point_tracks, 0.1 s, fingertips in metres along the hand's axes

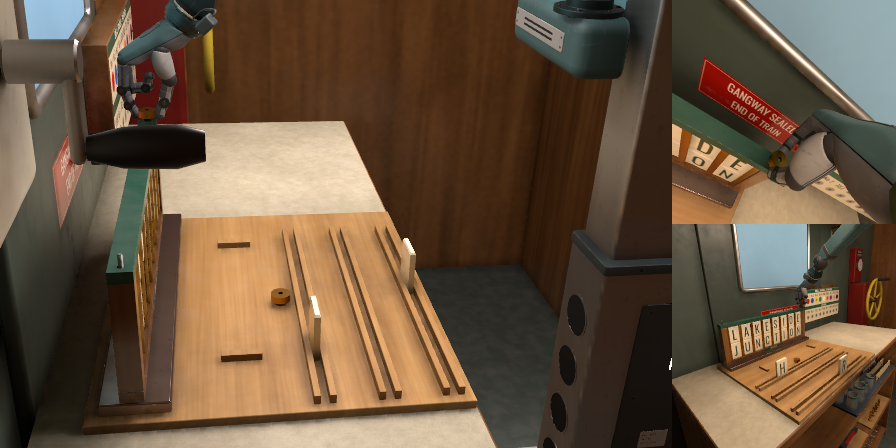R -286 -173 1242, -4 92 40, -100 -4 0, 10, tips 14 29 124, 15 64 125, 7 43 69. Base. Camera 597, 3 -90 -43
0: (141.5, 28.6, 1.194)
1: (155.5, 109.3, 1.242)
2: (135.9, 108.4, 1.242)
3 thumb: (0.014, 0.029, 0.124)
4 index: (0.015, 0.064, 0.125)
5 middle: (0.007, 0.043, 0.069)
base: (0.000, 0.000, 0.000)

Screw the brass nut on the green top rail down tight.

0: (159.2, 29.1, 1.229)
1: (152.0, 109.7, 1.240)
2: (141.0, 107.5, 1.247)
3 thumb: (0.017, 0.045, 0.120)
4 index: (0.017, 0.051, 0.121)
5 middle: (0.007, 0.043, 0.066)
